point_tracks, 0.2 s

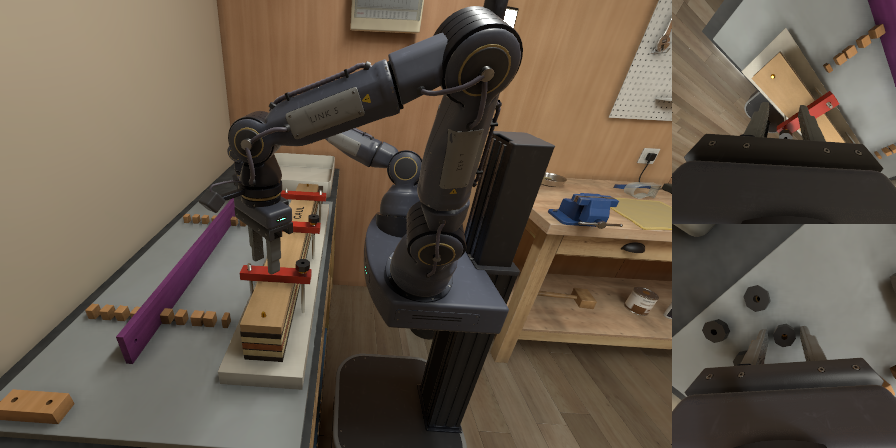R -343 -92 1310, 5 80 60, 84 28 -46, 46. L -129 66 587, -5 88 47, -69 -37 62, 42. Base. Camera 590, 4 -88 -47
0: (244.8, 174.5, 1.238)
1: (245.5, 198.6, 1.325)
2: (257.1, 202.7, 1.295)
10: (260.5, 198.9, 0.530)
11: (255.6, 251.7, 0.606)
12: (274.4, 266.6, 0.567)
base: (0.000, 0.000, 0.000)

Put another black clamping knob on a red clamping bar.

0: (245.0, 175.6, 1.240)
1: (245.6, 199.6, 1.327)
2: (257.2, 203.7, 1.297)
10: (260.7, 198.9, 0.530)
11: (255.7, 251.7, 0.606)
12: (274.5, 266.6, 0.567)
